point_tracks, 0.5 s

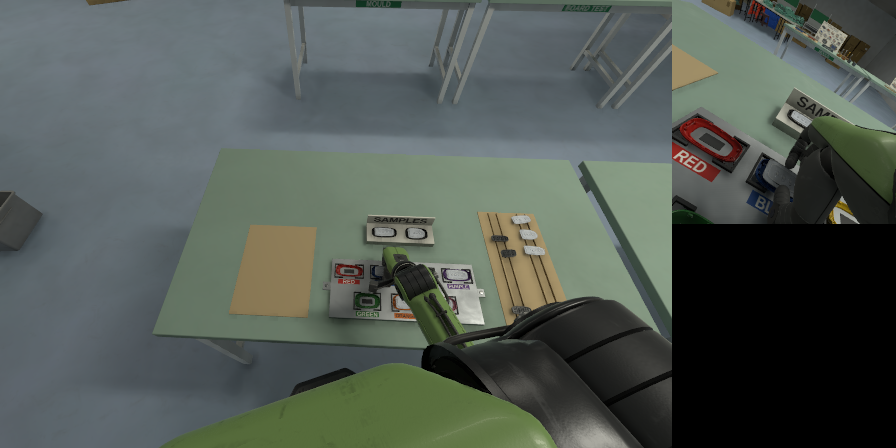R 135 135 816, -9 52 85, 4 -85 53, 13, tips 17 28 106, 17 67 107, 7 44 67, -10 41 60. Base. Camera 775, 0 -54 -84
0: (394.6, 252.6, 0.715)
1: (383.7, 276.8, 0.808)
2: (383.2, 265.9, 0.825)
3: (0.017, 0.028, 0.106)
4: (0.017, 0.067, 0.107)
5: (0.007, 0.044, 0.067)
6: (-0.010, 0.041, 0.060)
base: (0.000, 0.000, 0.000)

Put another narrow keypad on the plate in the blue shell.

0: (394.5, 252.4, 0.715)
1: (383.7, 277.3, 0.807)
2: (383.1, 265.1, 0.826)
3: (0.017, 0.024, 0.107)
4: (0.017, 0.069, 0.108)
